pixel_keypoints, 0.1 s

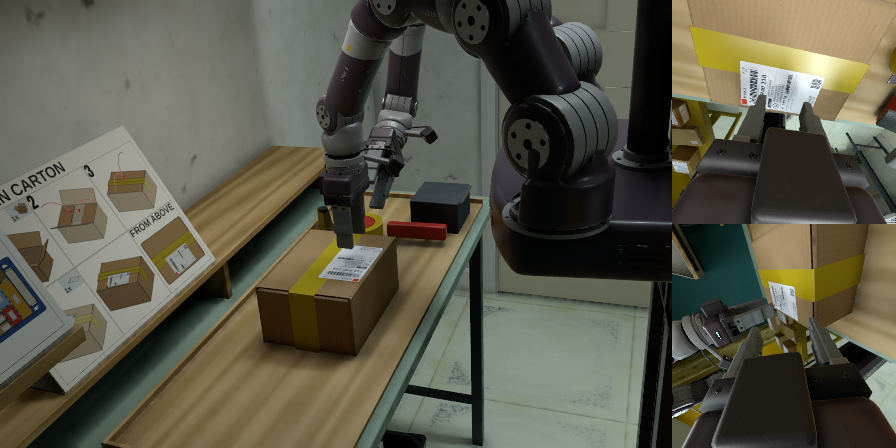R 71 -64 1426, -27 81 -52, 26 59 77, 67. L 27 18 1315, 9 91 41, 37 -42 83, 49. Base. Camera 740, -9 -91 -41

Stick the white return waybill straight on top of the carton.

R551379499531427500541469500 L502414467517498470501526466 B500500500
